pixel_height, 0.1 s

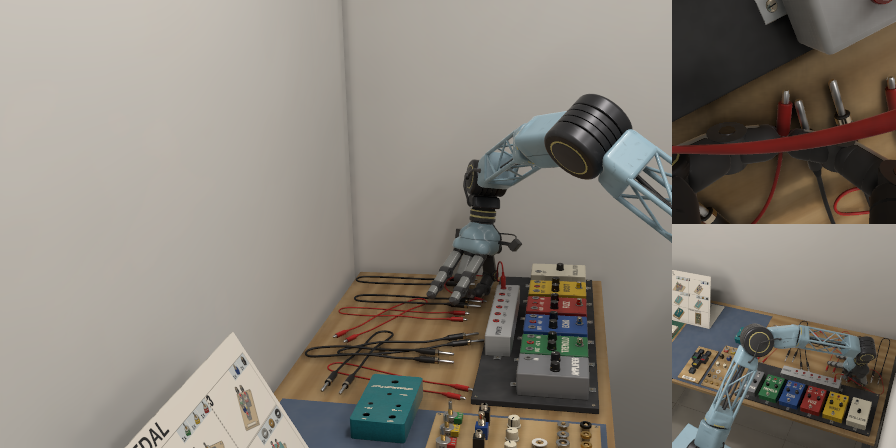R 282 713 1859, -14 98 -16, -66 -21 -72, 3, tips 0 -15 158, 30 124 158, 0 11 158, -30 125 157. Base. Camera 722, -1 27 96, 100 5 0

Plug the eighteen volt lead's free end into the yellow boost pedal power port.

R472296010500500500502t500500500i500501500m500502502r500500500 B500500500
